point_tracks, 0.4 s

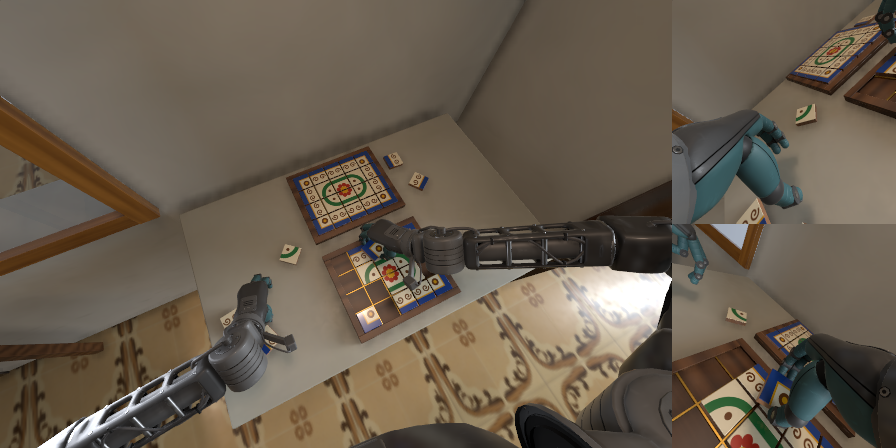R 103 63 698, -10 37 92, -71 -67 19, 46, tips 15 15 124, 24 77 126, 6 77 125, -11 42 58. L -171 191 650, -1 35 94, 22 92 -34, 58, tips 15 -10 124, 24 -83 125, 7 -83 125, -10 -40 66. Base. Head -19 67. Camera 733, 0 -39 -92
0: (385.9, 231.3, 0.587)
1: (382.6, 255.2, 0.692)
2: (364.3, 238.1, 0.704)
3: (0.015, 0.015, 0.124)
4: (0.024, 0.077, 0.126)
5: (0.006, 0.077, 0.125)
6: (-0.011, 0.042, 0.058)
10: (253.0, 295.6, 0.537)
11: (268.7, 315.9, 0.637)
12: (264.6, 284.1, 0.663)
13: (0.015, -0.010, 0.124)
14: (0.024, -0.083, 0.125)
15: (0.007, -0.083, 0.125)
16: (-0.010, -0.040, 0.066)
base: (0.000, 0.000, 0.000)
head: (-0.333, 1.169)

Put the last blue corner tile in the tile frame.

0: (359.4, 243.1, 0.577)
1: (355.7, 263.2, 0.683)
2: (345.5, 246.5, 0.696)
3: (0.016, 0.022, 0.124)
4: (0.024, 0.073, 0.125)
5: (0.006, 0.073, 0.124)
10: (216.6, 310.1, 0.529)
11: (242.1, 328.6, 0.627)
12: (231.3, 298.9, 0.653)
15: (0.007, -0.082, 0.125)
